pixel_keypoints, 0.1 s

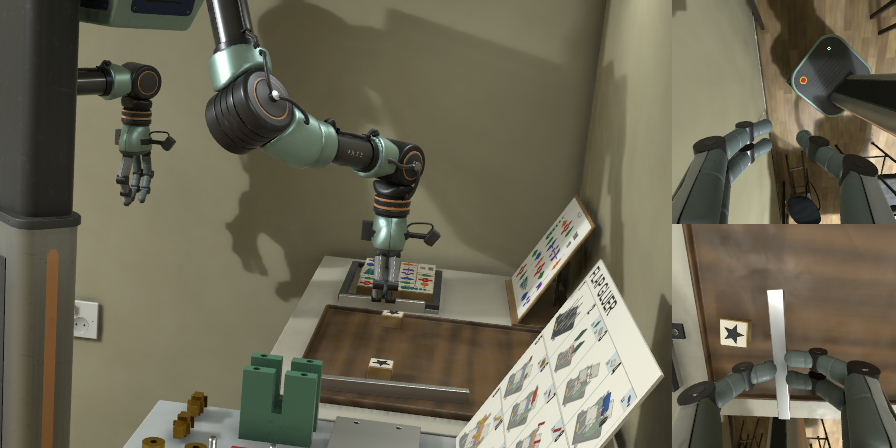R 77 127 1766, -9 97 21, -1 21 -98, 8, tips 0 -16 130, 12 9 131, -12 9 131. L -414 -57 2157, -9 97 21, -25 19 -95, 25, tips 0 22 145, 12 -21 146, -12 -21 146. Base. Camera 560, 9 -97 -21

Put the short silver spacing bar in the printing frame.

R553506503546608501546613505t500510494i500494496m500493496 L300370500291460499303454501t500501499i500500500m500500500 B500500500
